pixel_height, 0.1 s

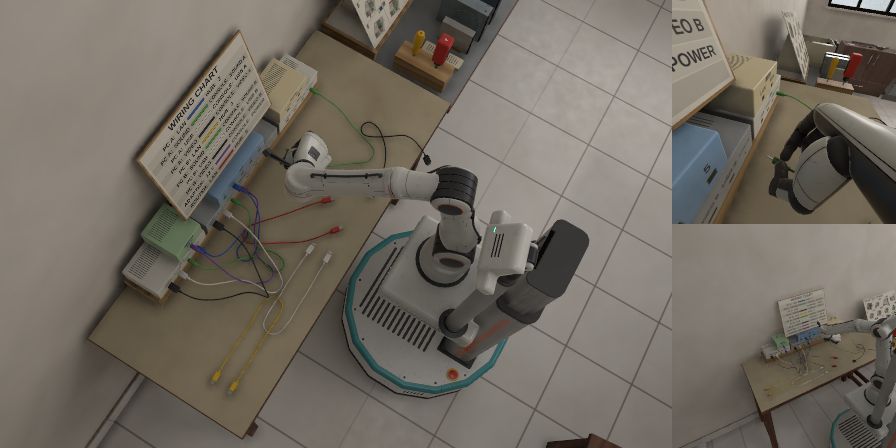R -26 1913 891, -36 90 26, 58 0 81, 0, tips 28 52 155, 26 77 157, 9 64 89, -14 61 80, -31 59 72. Base. Camera 1973, 5 94 33, 100 -6 0

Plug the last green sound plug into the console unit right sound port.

R286151062499494499500t500507496i501495497m500500500r500500500l501500500 B500500500
